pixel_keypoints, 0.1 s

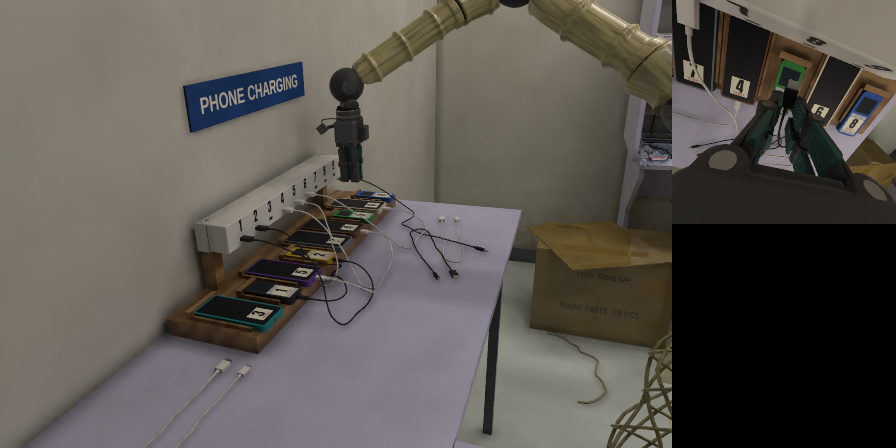R 41 -133 1416, 6 93 35, 36 -35 87, 15. Base. Camera 1356, -5 -93 -36

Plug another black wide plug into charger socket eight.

R505360508505428513509425503 B500500500
